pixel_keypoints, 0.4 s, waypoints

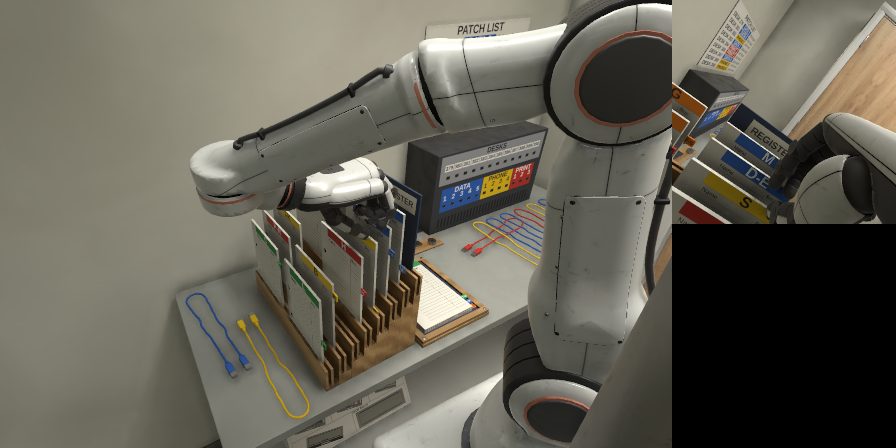R 59 0 714, 42 61 67, 74 -66 13, 12, tips 21 50 176, 34 83 178, 8 84 178, -14 57 94, -30 56 84. Base. Camera 705, -1 -85 -53

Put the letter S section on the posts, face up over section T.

R502456519523529517536512517t500501500i500499500m501499500r500500500l501500500
